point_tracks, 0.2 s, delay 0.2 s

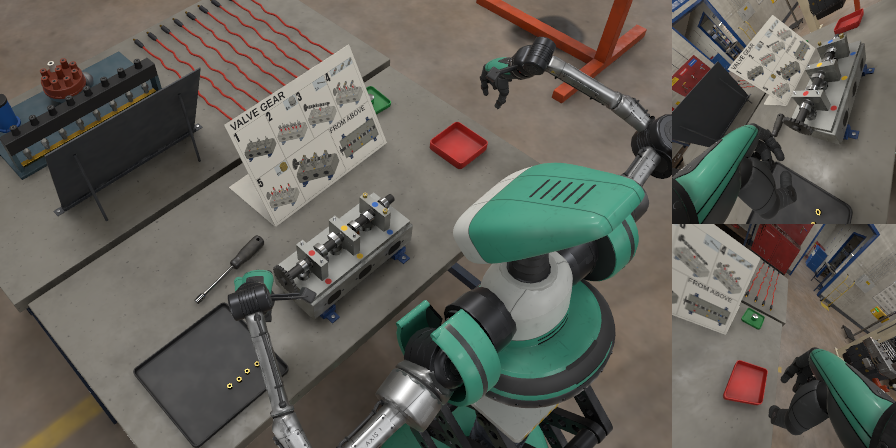R 385 -312 1678, 2 61 79, -43 -71 56, 22, tips 15 21 124, 16 72 125, 6 44 74, -10 40 66, -21 39 60. L -142 171 1411, 2 61 79, 10 79 -61, 7, tips 17 -31 107, 18 -63 108, 6 -44 74, -10 -40 66, -21 -39 59. Base. Camera 1404, -2 -61 -80
0: (499.3, 57.1, 1.583)
1: (496.0, 101.4, 1.667)
2: (486.4, 91.0, 1.690)
3: (0.015, 0.021, 0.124)
4: (0.016, 0.072, 0.125)
5: (0.006, 0.044, 0.074)
6: (-0.010, 0.040, 0.066)
7: (-0.021, 0.039, 0.060)
10: (260.3, 273.8, 1.315)
11: (266.6, 311.3, 1.403)
12: (266.1, 299.9, 1.419)
13: (0.017, -0.031, 0.107)
14: (0.018, -0.063, 0.108)
15: (0.006, -0.044, 0.074)
16: (-0.010, -0.040, 0.066)
17: (-0.021, -0.039, 0.059)
base: (0.000, 0.000, 0.000)

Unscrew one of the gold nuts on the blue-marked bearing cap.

0: (499.4, 57.0, 1.583)
1: (496.0, 101.3, 1.667)
2: (486.4, 90.9, 1.690)
4: (0.016, 0.073, 0.125)
10: (296.5, 239.9, 1.353)
11: (297.4, 278.1, 1.441)
12: (303.6, 268.4, 1.456)
